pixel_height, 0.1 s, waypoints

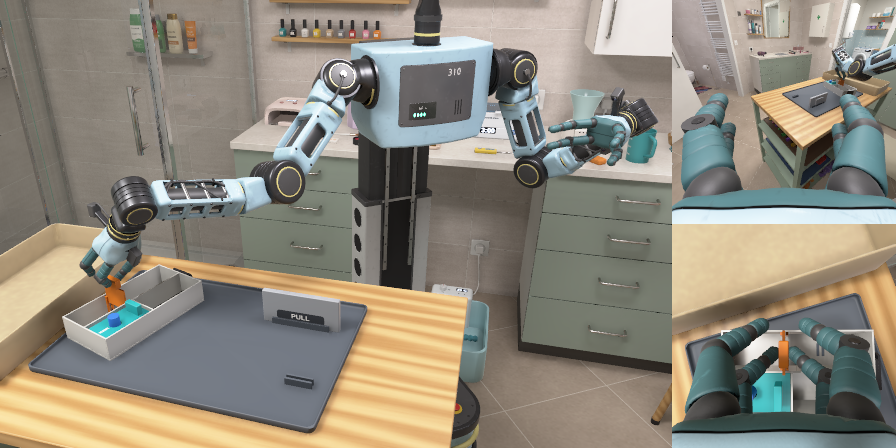R -462 577 988, -47 83 30, 54 0 84, 30, tips 19 -23 131, 19 23 131, -19 11 132, -19 -12 131. L 498 366 1122, -78 7 -63, -63 0 78, 112, tips 19 66 131, 19 -66 131, -19 -66 131, -19 66 131. Base. Camera 687, 0 43 90, 100 1 0

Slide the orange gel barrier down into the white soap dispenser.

R108280090499501499501t500500500i500501500m500486494r500515494 L582144321500500500500 B500500501
